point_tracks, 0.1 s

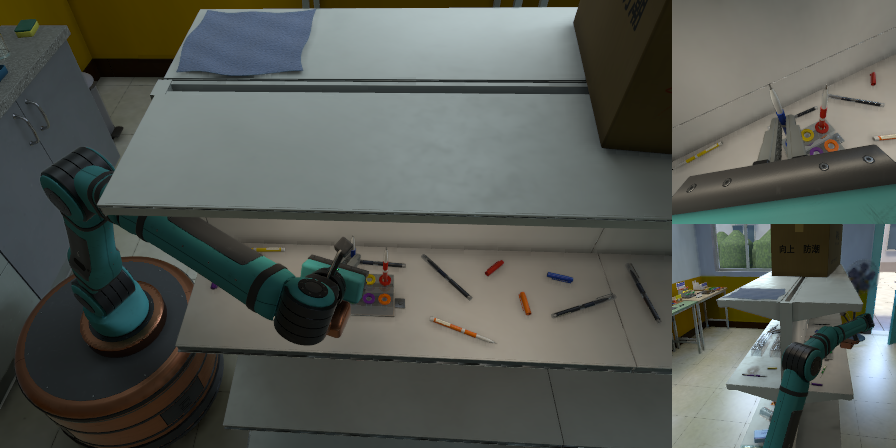R 30 68 991, 35 -30 89, 93 25 -28, 8. Base. Camera 923, -4 -67 -74
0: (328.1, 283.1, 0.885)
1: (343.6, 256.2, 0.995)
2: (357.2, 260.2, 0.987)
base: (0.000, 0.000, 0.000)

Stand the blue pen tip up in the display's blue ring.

0: (328.7, 291.2, 0.902)
1: (344.3, 264.0, 1.012)
2: (356.6, 267.7, 1.005)
